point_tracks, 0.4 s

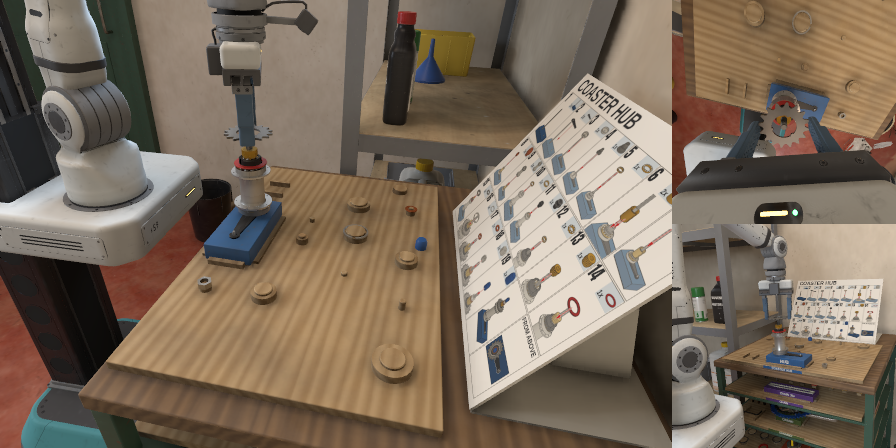R -129 -141 604, -4 85 52, 14 52 -84, 69. Camera 1241, 4 -85 -52
0: (240.5, 38.5, 0.541)
1: (248.3, 117.8, 0.641)
2: (246.0, 137.7, 0.566)

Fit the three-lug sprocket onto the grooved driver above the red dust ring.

0: (241.7, 60.6, 0.555)
1: (249.2, 135.3, 0.653)
2: (247.2, 155.5, 0.584)
